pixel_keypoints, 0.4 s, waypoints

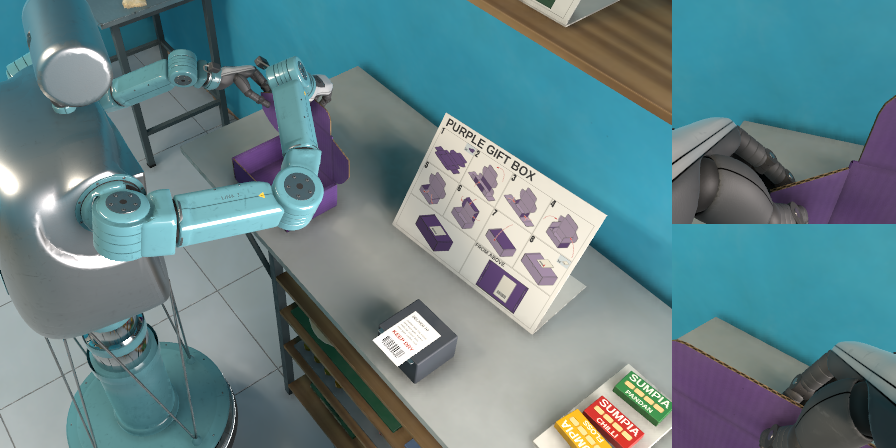R -62 -268 1657, -20 43 88, 80 -45 41, 1, tips 15 38 125, 21 54 126, 4 54 126. L -170 -307 1792, 69 68 24, -44 67 -60, 2, tips 15 -38 125, 21 -55 125, 4 -55 126. Base. Camera 2091, -1 -67 -74

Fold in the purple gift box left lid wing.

R483281505471331505476327504t504534482i498479489m501489493 L395263499430317501432312499t503474488i499516493m501510495 B499500500
